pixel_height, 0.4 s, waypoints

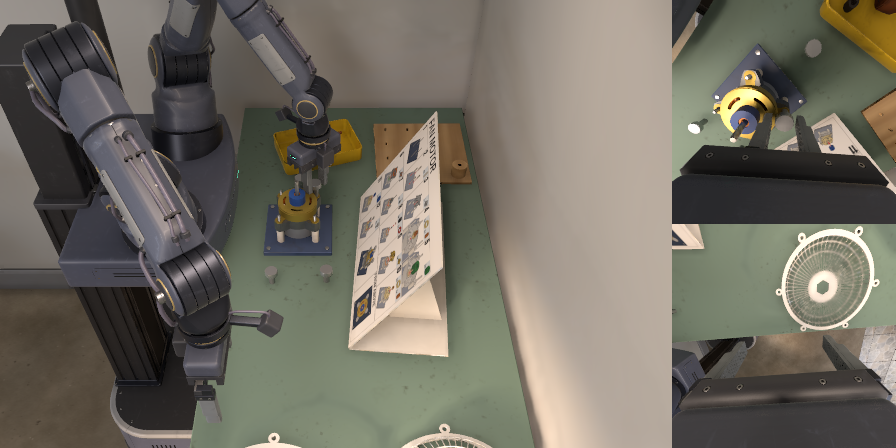R -171 830 485, 0 100 0, 0 0 -100, 110. L -49 972 1044, 0 100 0, 73 0 68, 33. Base. Camera 1086, 0 73 69, 100 0 0

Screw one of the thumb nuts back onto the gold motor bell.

R218376256500500500500 L315182115500477500467 B500500500
